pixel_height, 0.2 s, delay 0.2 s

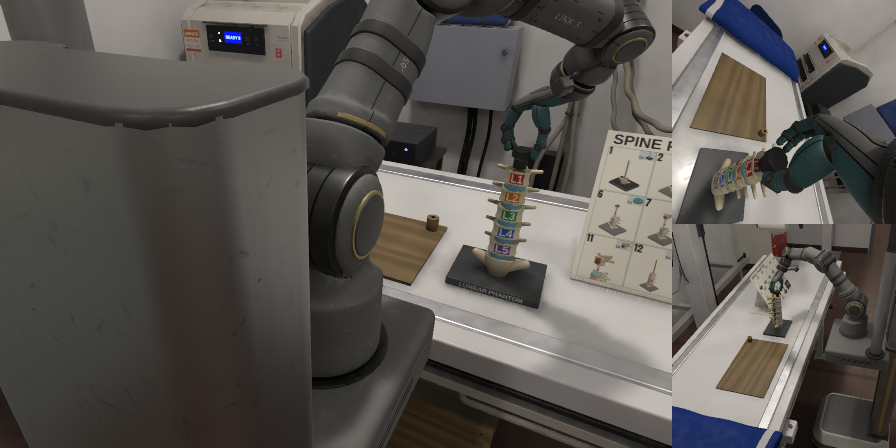R 318 243 731, 1 100 0, -45 1 89, 38, tips 13 14 104, 20 65 105, 6 65 105. Base. Camera 515, 0 47 88, 100 -1 0

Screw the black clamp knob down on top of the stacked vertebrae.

R522148270500431501500t500500500i500500500m500500500
